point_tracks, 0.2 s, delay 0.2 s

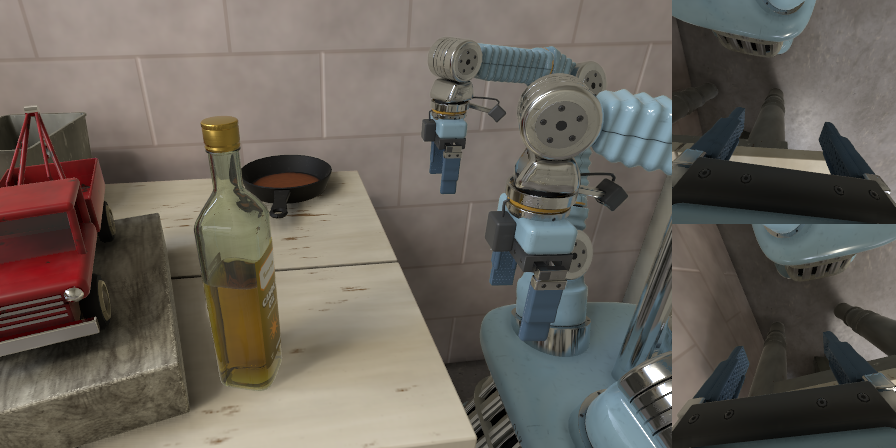R 212 -94 903, 1 88 47, 1 47 -88, 94. L 217 92 543, 1 88 47, 1 47 -88, 94. Camera 1132, -1 -88 -47
0: (447.4, 116.4, 0.847)
1: (435.3, 166.0, 0.953)
2: (447.9, 187.5, 0.852)
10: (535.2, 210.0, 0.487)
11: (534.9, 332.1, 0.492)
12: (499.9, 272.9, 0.593)

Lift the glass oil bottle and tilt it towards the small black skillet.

0: (449.6, 96.7, 0.830)
1: (436.9, 149.5, 0.936)
2: (450.0, 169.4, 0.835)
10: (542.5, 178.5, 0.469)
11: (542.0, 305.4, 0.475)
12: (504.7, 249.1, 0.576)
